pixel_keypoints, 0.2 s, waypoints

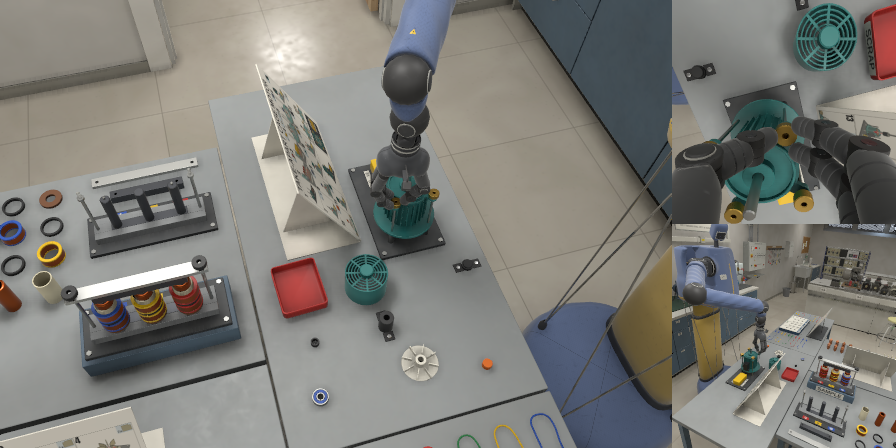R 139 -59 1438, -1 55 83, -100 -4 1, 12, tips 0 -18 176, 15 17 178, -15 16 178. Base. Camera 1357, 0 -56 -83

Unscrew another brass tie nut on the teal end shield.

R565410500565459500555460499t500499500i500496500m500496500 B499500500
